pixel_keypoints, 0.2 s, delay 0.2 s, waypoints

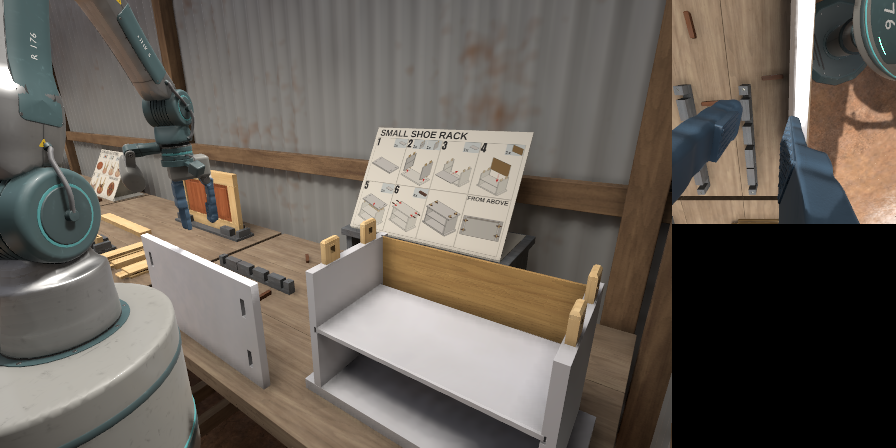R -330 -2 882, 6 94 32, -84 22 -49, 40. Base. Camera 1361, -5 -94 -33

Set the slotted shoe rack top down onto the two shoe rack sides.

R328426493352498501323509486 B501501500
